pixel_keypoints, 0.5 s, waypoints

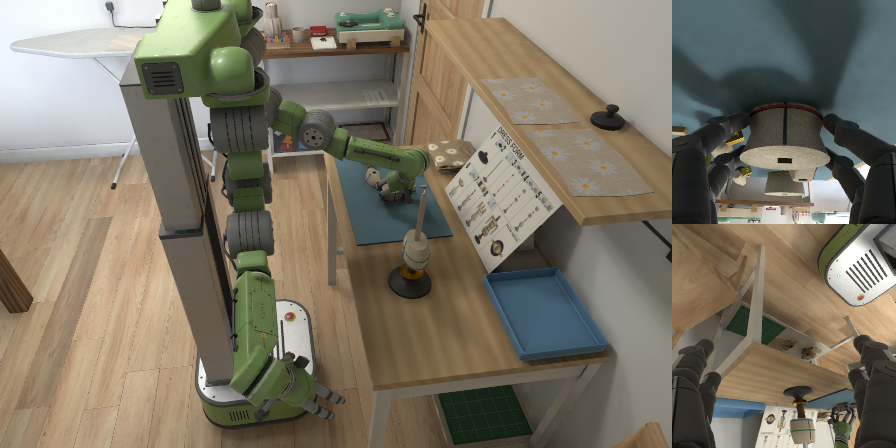R -56 345 1006, 30 36 88, -74 -49 45, 126, tips 18 -74 147, 18 74 147, -18 74 147, -18 -74 147. L 200 -114 1647, -14 28 95, -97 17 -19, 68, tips 19 44 147, 18 -40 147, -18 -41 147, -18 41 147. Base. Camera 1049, 1 -75 -67

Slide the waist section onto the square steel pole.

R451732500i500500500m500500500r500500500 L565425493546447494565442492t500494500i500513498m500511498r500487499 B500500500
